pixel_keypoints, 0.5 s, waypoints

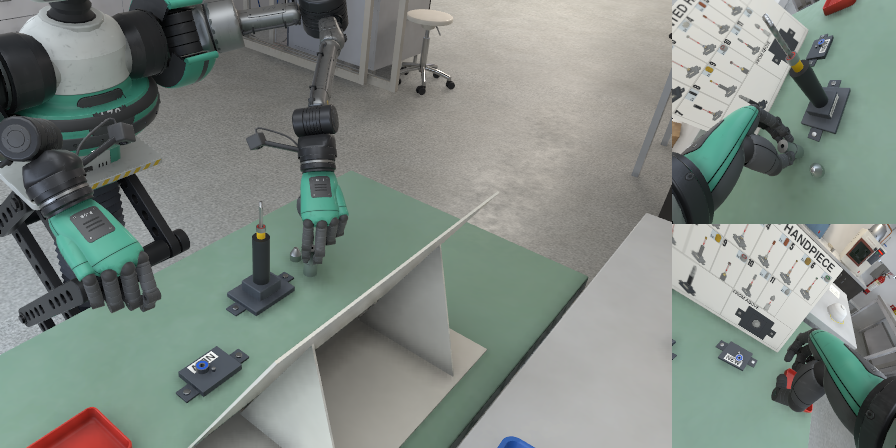R -252 96 744, 0 82 58, 77 37 -53, 11, tips 17 28 106, 18 66 107, 6 43 75, -9 40 66, -21 39 60. L -43 48 1034, -6 84 54, -17 -54 82, 12, tips 15 -31 124, 24 -57 125, 6 -60 125, -10 -43 56, -22 -42 50. Base. Camera 656, 6 -83 -55

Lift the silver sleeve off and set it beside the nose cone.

R275496500288605502305624499t500500500i500500500m500500500r500500500l500500500 L477454503473534506475554501t500503500i500496500m500496500r500501500l501500500 B500500500
